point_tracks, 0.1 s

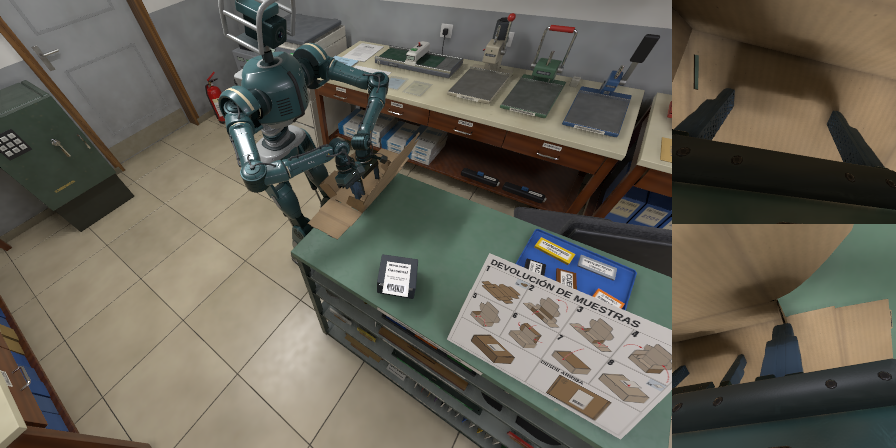R 85 -110 1176, 36 74 57, -60 65 -47, 0. L 149 -174 1327, 24 70 67, -60 65 -46, 105. Base. Camera 1786, -10 -64 -76
0: (346.6, 168.5, 1.108)
1: (358.5, 193.1, 1.181)
2: (355.5, 196.2, 1.171)
10: (364.0, 160.1, 1.247)
11: (361.0, 191.9, 1.298)
12: (376.7, 175.0, 1.356)
base: (0.000, 0.000, 0.000)

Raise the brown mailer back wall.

0: (343.6, 170.1, 1.124)
1: (356.1, 194.3, 1.195)
2: (353.1, 197.4, 1.185)
10: (364.4, 162.3, 1.257)
11: (361.1, 193.7, 1.307)
12: (376.7, 177.1, 1.366)
